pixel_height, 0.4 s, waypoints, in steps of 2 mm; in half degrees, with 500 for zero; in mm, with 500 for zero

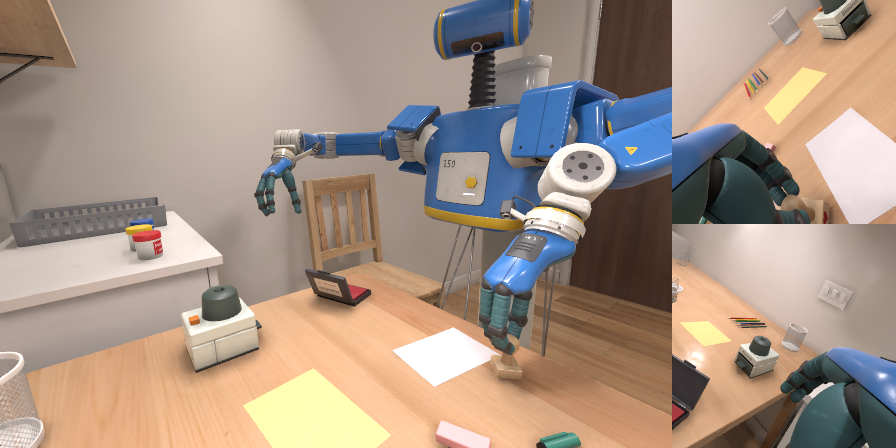R -131 134 779, 20 93 -32, -54 -17 -83, 84, tips 15 -3 125, 21 96 125, 4 96 125. L 210 247 383, 0 100 0, 84 0 55, 15, tips 16 -29 124, 21 -58 125, 4 -60 125. Camera 1052, -1 22 97, 100 5 0

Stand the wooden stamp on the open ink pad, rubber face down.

R283208459500500500499t500500500i500501500m500501500 L480301419500500500485t501491498i500504498m500504498
